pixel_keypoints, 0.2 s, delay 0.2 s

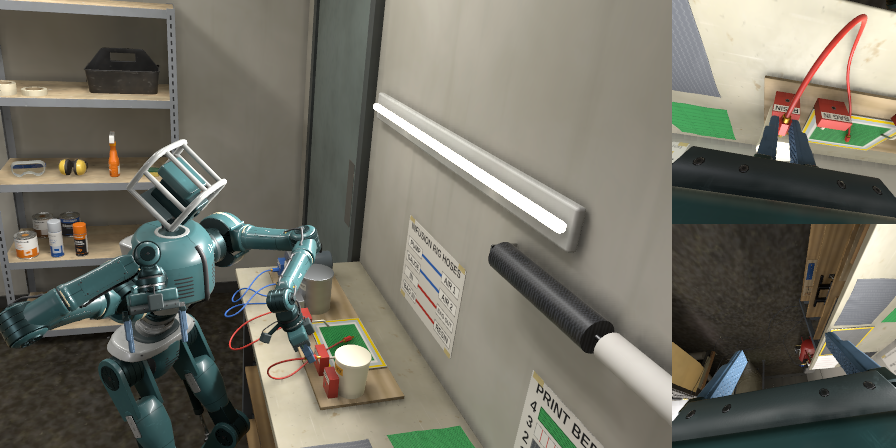R -416 277 1357, 15 99 -4, 88 -11 45, 110. L -73 372 1631, 36 81 46, -21 -41 89, 16. Base. Camera 1137, 7 -92 -39

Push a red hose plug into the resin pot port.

R316599500 L461689515475730512476736520 B500500500
